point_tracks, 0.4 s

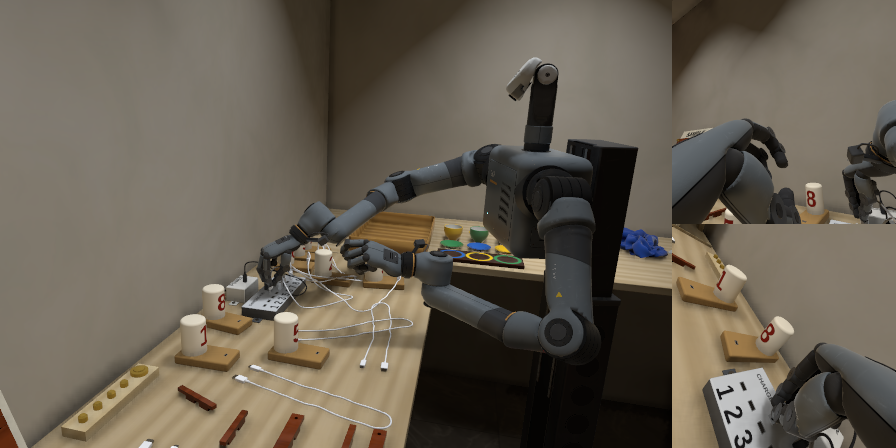R -180 159 1412, -20 95 23, -92 -10 -37, 0, tips 18 40 123, 24 52 125, 6 53 125, -13 42 56. L 27 96 1264, -82 33 48, 57 57 59, 12, tips 18 -26 108, 26 -67 109, 6 -44 75, -13 -41 67. Base. Camera 607, 3 -96 -26
0: (277.9, 239.3, 1.384)
1: (274.0, 280.3, 1.415)
2: (267.0, 279.9, 1.408)
3: (0.018, 0.040, 0.123)
4: (0.024, 0.052, 0.125)
5: (0.006, 0.053, 0.125)
6: (-0.013, 0.042, 0.056)
10: (387.4, 246.7, 1.206)
11: (349.4, 264.8, 1.273)
12: (342.2, 258.0, 1.254)
13: (0.018, -0.026, 0.108)
14: (0.026, -0.067, 0.109)
15: (0.006, -0.044, 0.075)
16: (-0.013, -0.041, 0.067)
base: (0.000, 0.000, 0.000)

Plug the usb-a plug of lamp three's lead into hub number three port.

0: (278.6, 240.9, 1.386)
1: (275.3, 281.9, 1.417)
2: (268.2, 281.5, 1.409)
3: (0.021, 0.068, 0.109)
4: (0.023, 0.036, 0.117)
5: (0.006, 0.038, 0.116)
10: (387.4, 246.7, 1.206)
11: (349.4, 264.8, 1.273)
12: (342.1, 258.0, 1.254)
13: (0.018, -0.027, 0.108)
15: (0.006, -0.043, 0.074)
16: (-0.013, -0.041, 0.066)
